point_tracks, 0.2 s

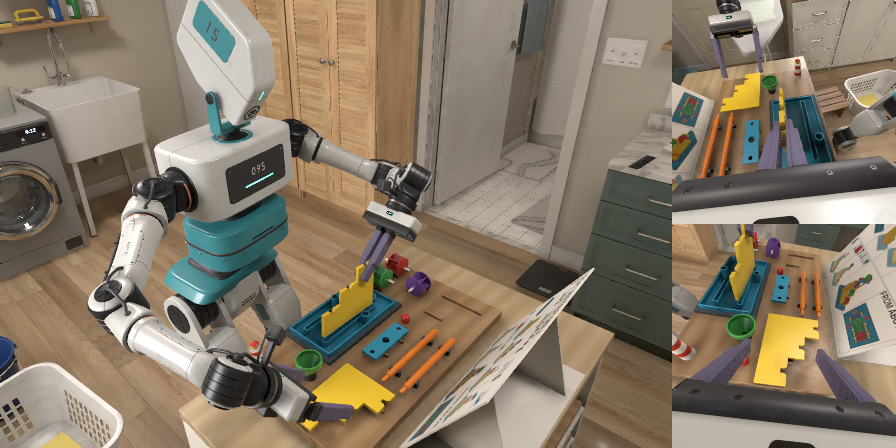R -27 319 925, 51 34 79, 73 33 -60, 116. L 62 116 1131, -49 87 -11, -73 -33 60, 8. Camera 832, -3 -86 -51
0: (282.9, 387.7, 0.830)
1: (295.9, 373.7, 0.967)
2: (347.5, 412.3, 0.884)
10: (386.5, 228.1, 1.144)
11: (357.2, 271.0, 1.139)
12: (366.4, 275.8, 1.122)

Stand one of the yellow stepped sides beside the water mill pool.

0: (282.9, 387.6, 0.830)
1: (296.0, 373.6, 0.966)
2: (347.5, 412.2, 0.884)
10: (386.6, 229.1, 1.146)
11: (358.6, 272.6, 1.138)
12: (365.4, 276.1, 1.126)
